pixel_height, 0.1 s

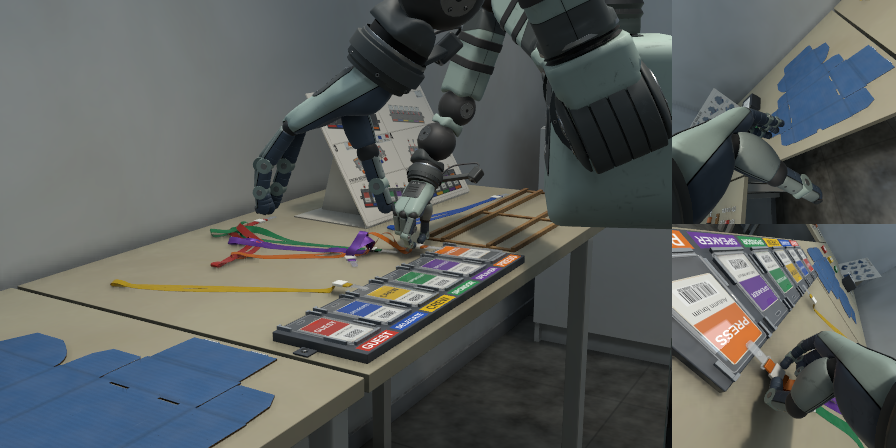R 134 413 1482, 0 100 1, -58 1 -82, 8, tips 14 24 91, 15 51 93, 5 38 53, -8 36 47. L -11 157 716, 0 100 0, 98 0 -20, 81, tips 13 10 103, 18 -89 104, 3 -90 105, -11 -90 102. Base. Camera 427, 0 24 97, 100 2 0

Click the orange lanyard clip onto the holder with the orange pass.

R414245018506503508492t501507497i501492496m500500500r500500500 L327199271500500500500 B500500500
